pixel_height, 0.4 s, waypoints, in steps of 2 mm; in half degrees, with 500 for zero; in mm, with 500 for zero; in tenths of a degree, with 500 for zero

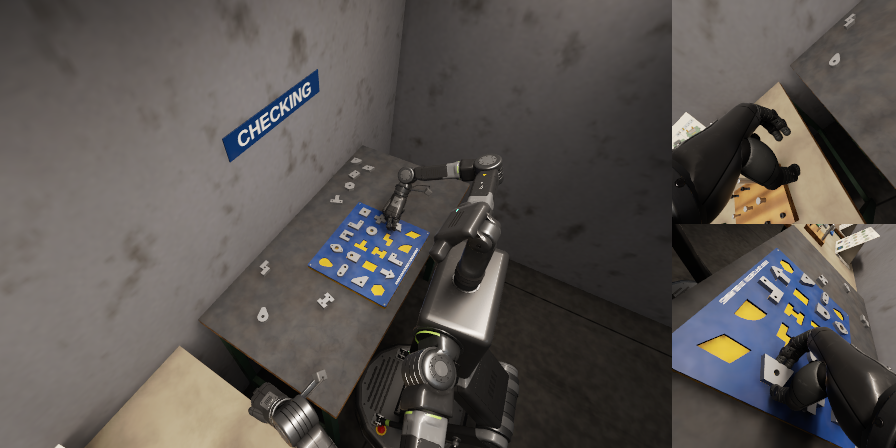R 219 1169 990, 0 100 0, -55 0 -83, 29, tips 14 23 124, 24 67 126, 6 67 125, -10 43 56, -22 42 50. L -178 983 238, 0 100 0, 81 0 -59, 44, tips 15 -17 124, 24 -76 125, 7 -76 125, -10 -40 66, -21 -39 59. Base. Camera 2050, -2 76 65, 100 3 0

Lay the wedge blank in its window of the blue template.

R394222448500500500506t500496500i501503500m500503500r500500500l500500500 L276405534500500500499t500501500m500500500r500500500l500500500 B500500500
